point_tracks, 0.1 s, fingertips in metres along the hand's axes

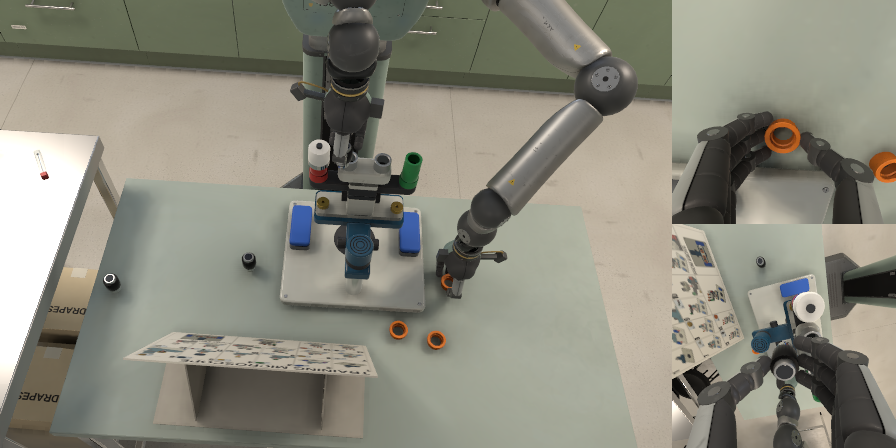R 14 -133 1010, -5 53 84, 20 -82 53, 28, tips 0 -23 145, 23 19 146, 0 22 146, -23 20 146. L 264 132 1310, -6 54 84, -4 84 -54, 36, tips 0 26 144, 23 -21 146, 0 -28 147, -23 -21 146. Base. Camera 1182, 5 -54 -84
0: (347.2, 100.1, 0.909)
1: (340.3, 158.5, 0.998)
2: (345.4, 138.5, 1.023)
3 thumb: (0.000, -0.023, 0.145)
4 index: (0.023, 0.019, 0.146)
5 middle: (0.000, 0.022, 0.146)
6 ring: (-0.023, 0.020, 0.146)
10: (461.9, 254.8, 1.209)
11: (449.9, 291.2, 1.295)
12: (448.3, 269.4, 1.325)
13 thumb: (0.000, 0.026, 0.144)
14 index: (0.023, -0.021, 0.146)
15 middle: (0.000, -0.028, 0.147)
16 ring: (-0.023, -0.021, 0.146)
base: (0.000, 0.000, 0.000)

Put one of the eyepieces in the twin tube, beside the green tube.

0: (373.6, 86.2, 0.913)
1: (366.1, 142.3, 1.006)
2: (368.0, 128.5, 1.024)
3 thumb: (0.000, -0.020, 0.143)
5 middle: (0.000, 0.018, 0.145)
10: (461.8, 254.9, 1.210)
11: (449.7, 288.4, 1.299)
12: (448.5, 272.3, 1.322)
13 thumb: (0.000, 0.021, 0.143)
15 middle: (0.000, -0.021, 0.146)
16 ring: (-0.023, -0.022, 0.146)
